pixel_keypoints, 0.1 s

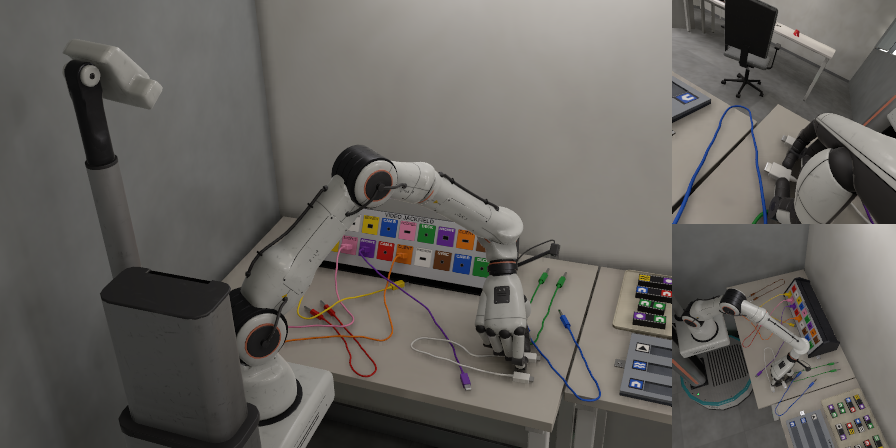R 412 298 1808, 29 86 41, -31 49 -81, 5, tips 25 48 153, 25 86 155, 9 64 90, -15 61 80, -32 59 72. Base. Camera 1178, -7 -87 -50

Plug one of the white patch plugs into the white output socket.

R675634499686696498685705501t502514495i503486493m500500499r500500500l501500500 B500500500
